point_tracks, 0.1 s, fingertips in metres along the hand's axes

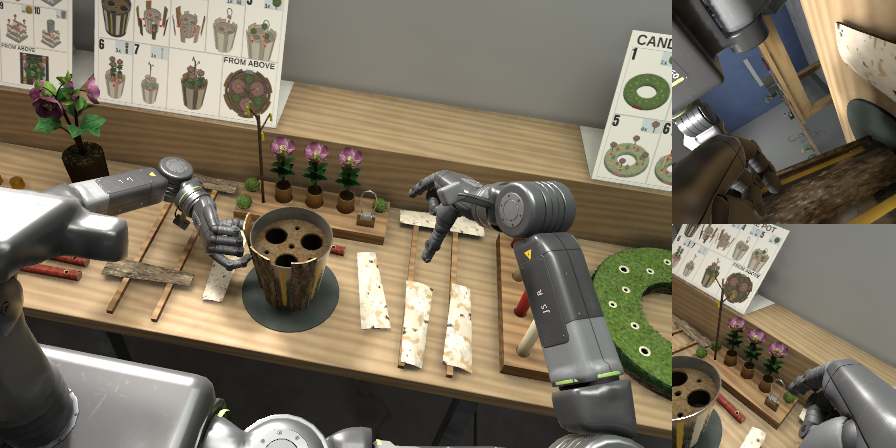R 132 -3 867, -43 53 73, -10 -83 55, 72, tips 15 -12 123, 15 105 124, 6 44 75, -10 40 66, -21 39 60. L -152 46 1070, 96 25 10, 12 -73 67, 21, tips 17 -22 107, 17 -72 108, 6 -45 65, -10 -42 58, -21 -41 52. Base. Camera 1796, 6 -68 -73
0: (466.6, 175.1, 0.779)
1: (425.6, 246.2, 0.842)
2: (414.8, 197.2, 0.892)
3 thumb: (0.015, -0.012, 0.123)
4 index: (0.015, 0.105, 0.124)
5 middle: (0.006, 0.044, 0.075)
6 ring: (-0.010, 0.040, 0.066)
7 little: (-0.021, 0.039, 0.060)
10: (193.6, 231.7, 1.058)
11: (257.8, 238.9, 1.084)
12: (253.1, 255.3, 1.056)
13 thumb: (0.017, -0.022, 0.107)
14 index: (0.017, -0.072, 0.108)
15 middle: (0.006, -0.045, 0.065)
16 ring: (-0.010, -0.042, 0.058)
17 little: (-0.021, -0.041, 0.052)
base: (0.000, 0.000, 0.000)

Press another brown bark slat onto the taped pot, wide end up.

0: (466.3, 175.0, 0.779)
1: (425.3, 246.2, 0.842)
2: (414.5, 197.1, 0.892)
4 index: (0.015, 0.106, 0.124)
5 middle: (0.006, 0.043, 0.074)
7 little: (-0.021, 0.039, 0.059)
10: (196.1, 232.2, 1.058)
11: (259.4, 242.4, 1.079)
12: (256.5, 252.7, 1.062)
13 thumb: (0.018, -0.026, 0.106)
14 index: (0.017, -0.067, 0.106)
